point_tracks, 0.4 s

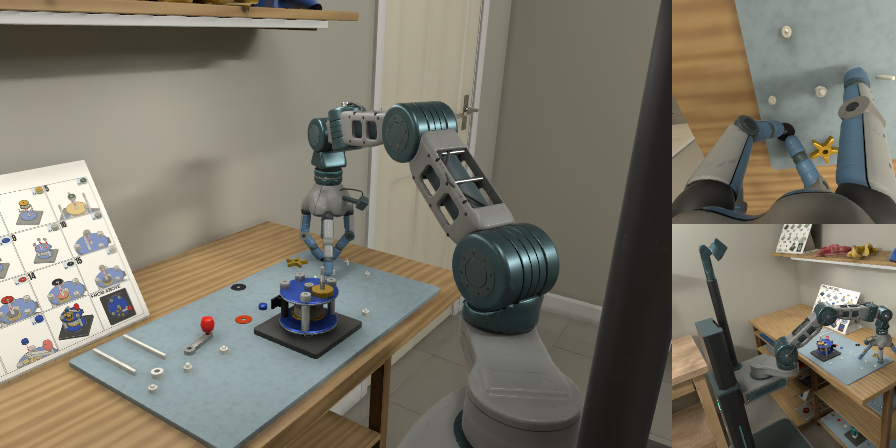R -21 62 1294, -3 94 33, -100 -1 -5, 10, tips 0 -14 158, 105 0 153, 0 15 158, -105 0 153. Base. Camera 507, 2 -95 -32
0: (326.8, 198.8, 1.255)
1: (332.2, 251.0, 1.295)
2: (318.8, 250.9, 1.294)
3: (0.000, -0.014, 0.158)
4: (0.105, 0.000, 0.153)
5: (0.000, 0.015, 0.158)
6: (-0.105, 0.000, 0.153)
base: (0.000, 0.000, 0.000)

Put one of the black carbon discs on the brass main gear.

0: (326.9, 188.9, 1.241)
1: (330.2, 242.1, 1.280)
2: (321.0, 242.0, 1.279)
3: (0.000, -0.003, 0.152)
4: (0.101, 0.000, 0.154)
5: (0.000, -0.001, 0.149)
6: (-0.108, 0.000, 0.150)
